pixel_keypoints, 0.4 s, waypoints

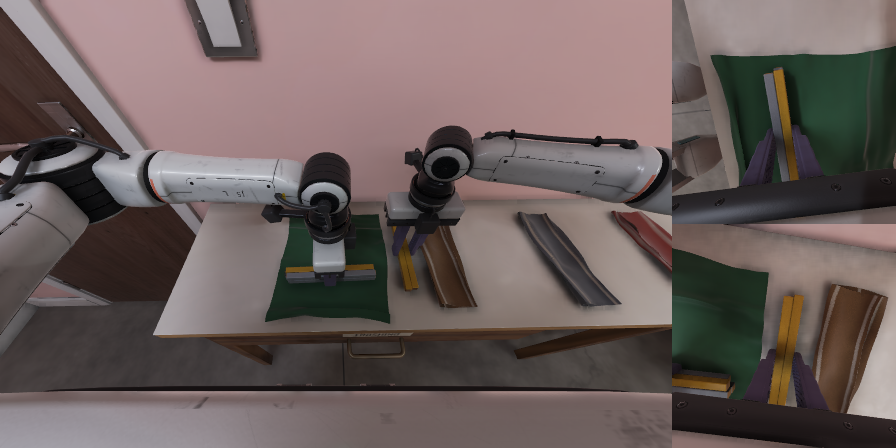R 159 59 525, 0 61 79, 100 -1 1, 27. L -13 108 488, 0 61 79, -4 -79 61, 25. Base. Head 0 52. Camera 1272, 0 -61 -79

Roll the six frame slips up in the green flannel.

R584480476560531480577530480 L493515526494549515494572526 B500500500
